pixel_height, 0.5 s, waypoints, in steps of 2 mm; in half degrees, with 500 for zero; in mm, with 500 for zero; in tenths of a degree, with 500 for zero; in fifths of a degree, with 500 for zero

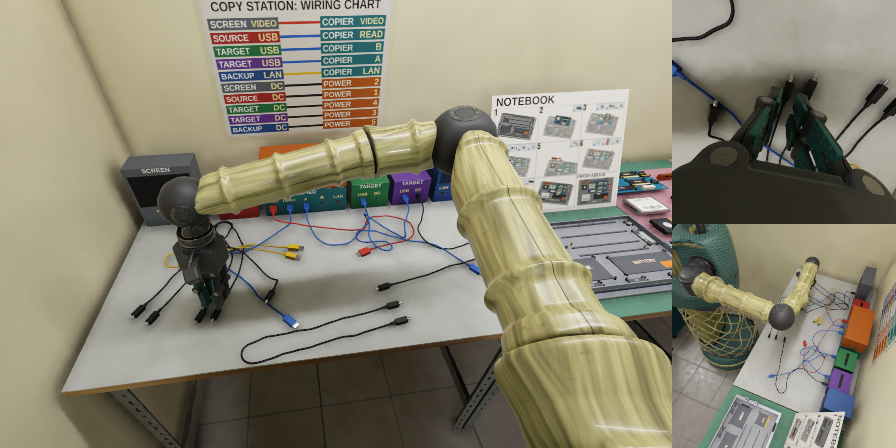R -257 561 436, -1 100 -6, -98 0 17, 18. Base. Head -18 40. Camera 1413, 0 64 77, 100 0 0

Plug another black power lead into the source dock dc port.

R219302409500499500501 B500500500
